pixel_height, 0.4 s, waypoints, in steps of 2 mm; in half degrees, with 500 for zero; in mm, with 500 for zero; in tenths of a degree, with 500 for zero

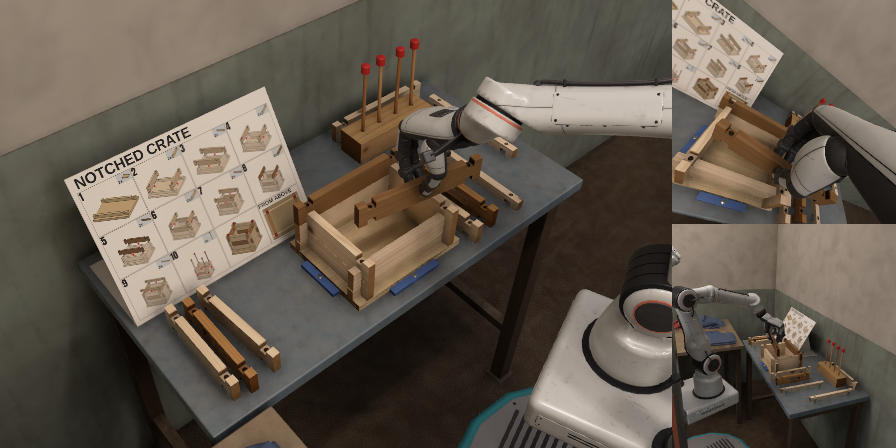R 152 923 998, -1 100 5, -50 -4 86, 10, tips 21 50 176, 34 81 178, 9 81 178, -14 60 80, -31 59 72. Base. Camera 1925, 0 72 69, 100 0 0

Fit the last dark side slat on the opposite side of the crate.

R407207485498478501490t502525492i498488496m499487495r499500500l501500500 B500500500
